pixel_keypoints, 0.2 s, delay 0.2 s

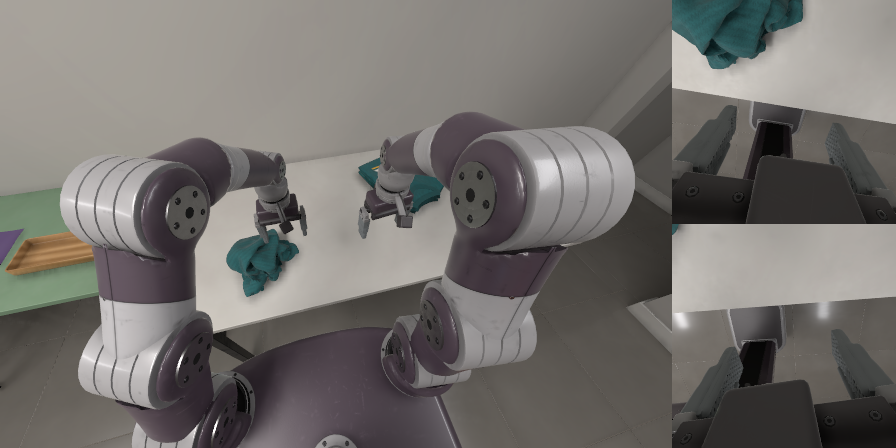R 117 6 621, -1 60 80, 94 -27 22, 94. L -140 25 660, 0 62 79, 97 -18 14, 94. Base. Camera 1629, 0 -61 -79

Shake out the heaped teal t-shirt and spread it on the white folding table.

R522456576499512559532486579 L408480525441516522401528522 B500500500
